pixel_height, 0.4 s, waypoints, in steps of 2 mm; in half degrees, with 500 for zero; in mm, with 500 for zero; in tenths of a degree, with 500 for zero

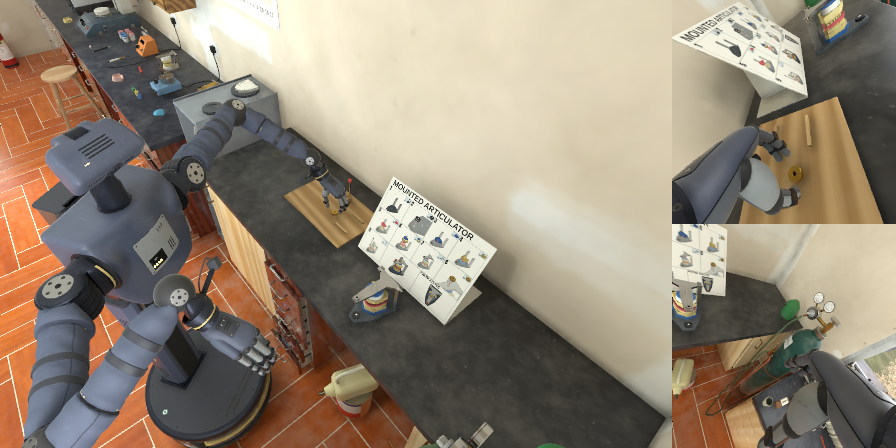R -202 804 385, 0 100 0, 95 0 -30, 96, tips 15 -12 123, 21 106 124, 4 106 125, -13 107 122, -28 104 102. L -17 1071 1108, 0 100 0, -88 0 47, 43, tips 15 -18 124, 24 -76 125, 6 -76 125, -10 -40 66, -21 -39 60. Base. Camera 1973, -1 73 69, 100 1 0

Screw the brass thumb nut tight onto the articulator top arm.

R247349585 L334207450500500500501t500500500i500500500m500500500r500500500l500500500
